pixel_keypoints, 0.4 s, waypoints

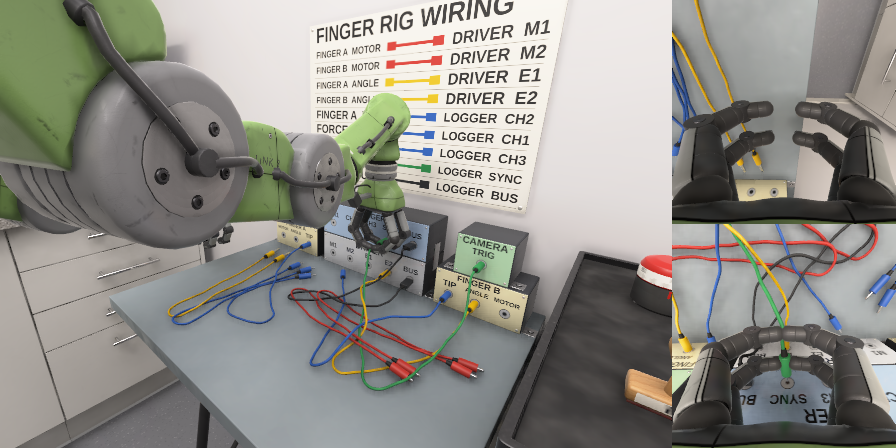R 83 54 683, -1 95 33, -76 -22 62, 0, tips 18 -7 129, 18 4 130, -18 12 128, -18 -10 128. L -303 49 809, -1 95 32, -76 -22 61, 21, tips 18 18 131, 18 -19 130, -18 -18 131, -18 18 131. Base. Camera 370, 1 -95 -32

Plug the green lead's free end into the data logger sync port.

R546451516547538513538535513t500516488i500476480m500476484r500524484 L369457500369525503380533497i500500500m500500500r500500500 B500499500
